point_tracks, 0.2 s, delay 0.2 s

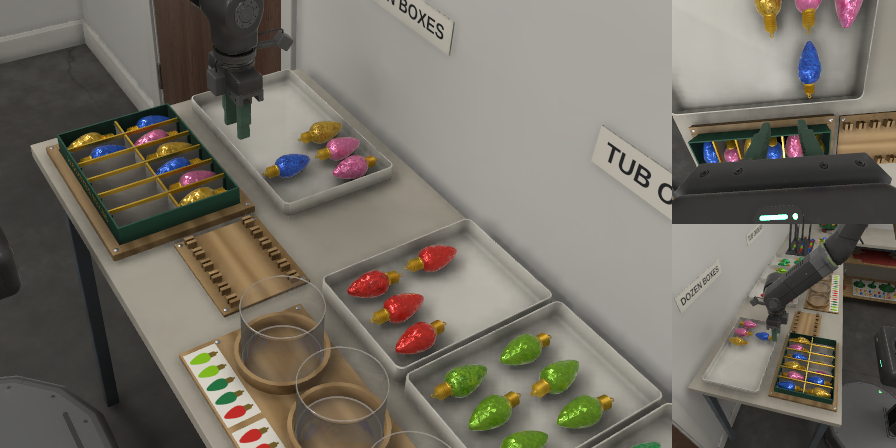R -171 -172 1491, -5 75 66, 53 58 -62, 38. Base. Camera 1722, 4 -75 -66
0: (234.0, 62.4, 1.412)
1: (228.3, 114.8, 1.509)
2: (243.8, 132.0, 1.473)
base: (0.000, 0.000, 0.000)

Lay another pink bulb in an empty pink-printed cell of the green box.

0: (303.7, 62.5, 1.421)
1: (294.0, 114.6, 1.518)
2: (311.0, 131.6, 1.482)
